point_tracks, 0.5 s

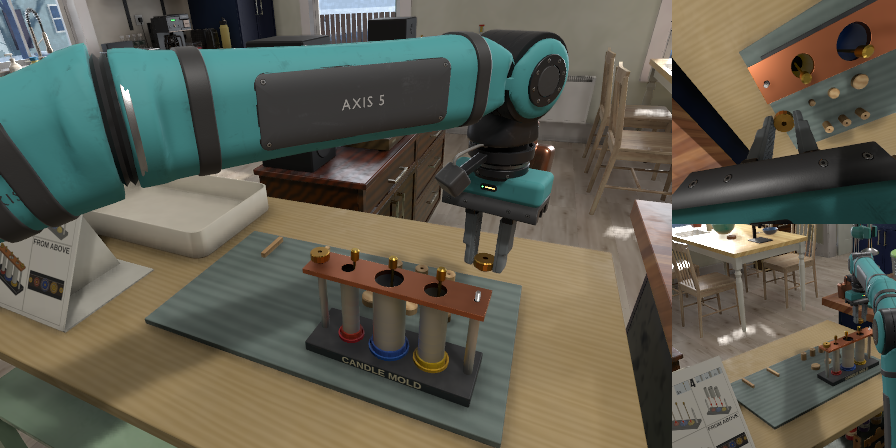R 192 43 536, 5 88 48, -78 -26 57, 26. Camera 489, -5 -88 -48
0: (496.9, 168.5, 0.478)
1: (502.5, 261.9, 0.522)
2: (467.2, 250.8, 0.549)

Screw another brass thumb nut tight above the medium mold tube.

0: (495.5, 171.2, 0.444)
1: (498.4, 267.9, 0.494)
2: (466.8, 261.5, 0.509)
